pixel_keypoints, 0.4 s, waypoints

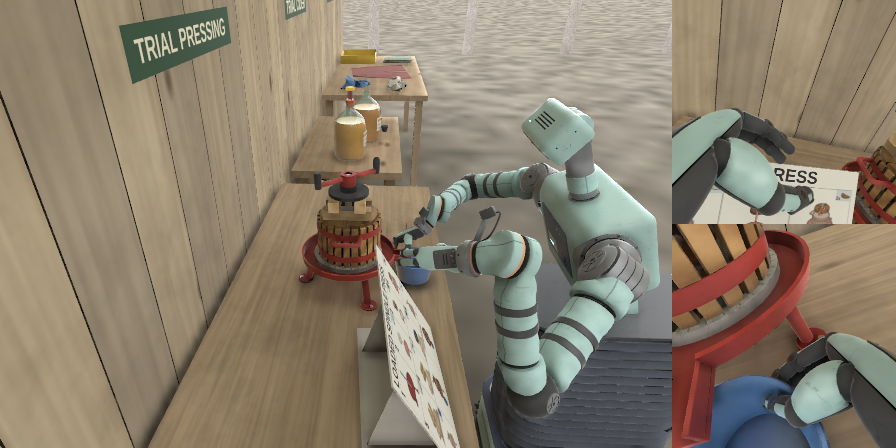R 193 107 1374, -27 89 -38, -75 5 66, 0, tips 13 31 103, 20 40 103, 6 42 104. L 160 61 885, -20 4 98, 97 -14 20, 34, tips 12 -16 104, 20 -63 105, 5 -62 105. Base. Camera 816, -2 -87 -48

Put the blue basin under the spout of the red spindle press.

R567505485561557484556557485t504522490i498494497m497483488 L605547500592541500565547499t500501500i500500500m500500500 B500500500
